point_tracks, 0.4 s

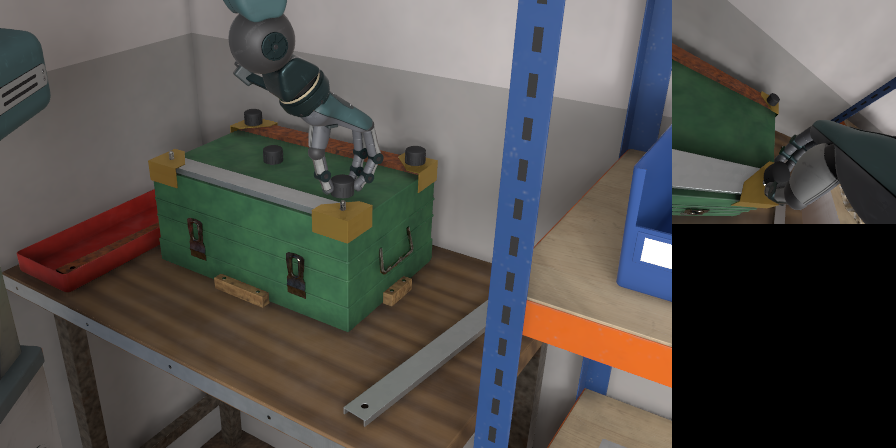R 9 -59 1009, 0 89 46, 88 -22 42, 24, tips 15 26 124, 22 65 126, 4 65 125. Base. Camera 634, -1 -89 -46
0: (341.4, 93.8, 0.953)
1: (327.0, 182.8, 0.999)
2: (355.6, 176.3, 1.018)
3: (0.015, 0.026, 0.124)
4: (0.022, 0.065, 0.126)
5: (0.004, 0.065, 0.125)
base: (0.000, 0.000, 0.000)

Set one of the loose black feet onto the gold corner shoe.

0: (344.8, 97.4, 0.941)
1: (335.1, 186.1, 0.990)
2: (354.6, 181.9, 1.002)
3: (0.016, 0.035, 0.122)
4: (0.021, 0.059, 0.124)
5: (0.004, 0.063, 0.124)
